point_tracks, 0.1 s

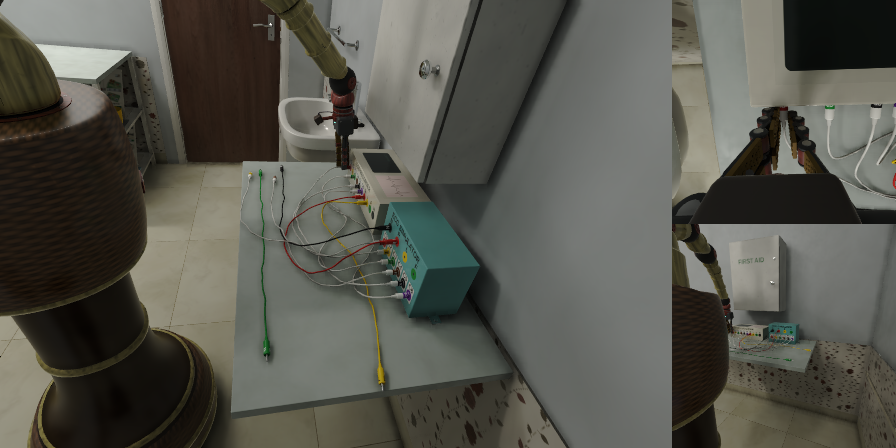R 26 -213 1187, 2 78 63, 20 61 -77, 10. Base. Camera 604, 11 -79 -60
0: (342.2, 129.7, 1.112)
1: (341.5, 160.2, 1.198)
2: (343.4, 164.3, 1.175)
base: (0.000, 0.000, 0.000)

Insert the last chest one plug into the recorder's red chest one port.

0: (341.6, 130.0, 1.112)
1: (341.3, 161.2, 1.195)
2: (342.5, 163.9, 1.180)
